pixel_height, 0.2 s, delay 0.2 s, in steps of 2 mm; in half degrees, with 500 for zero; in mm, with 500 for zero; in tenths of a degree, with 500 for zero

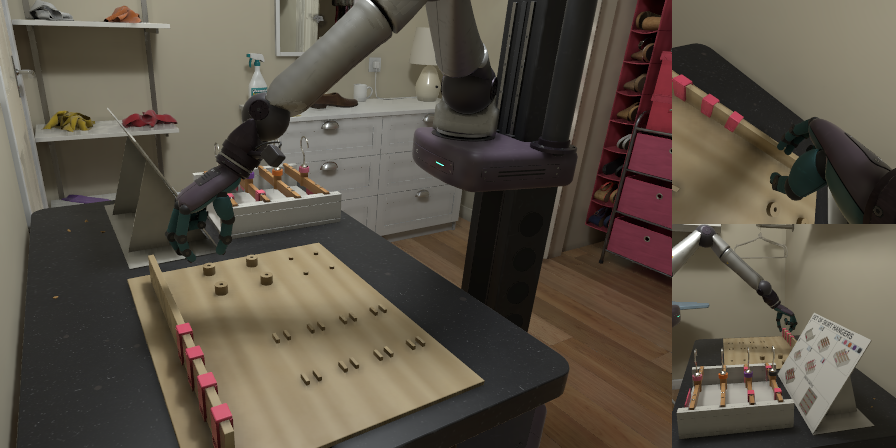R -202 347 729, -1 100 -1, -88 -1 -48, 34, tips 14 22 124, 23 71 125, 7 72 125, -10 40 66, -21 39 59. Base. Camera 1223, 1 37 93, 100 -3 0

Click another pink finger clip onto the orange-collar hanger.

R182297427501500500501t500500500i500500500m500501499r500500500l500500499 B500500500
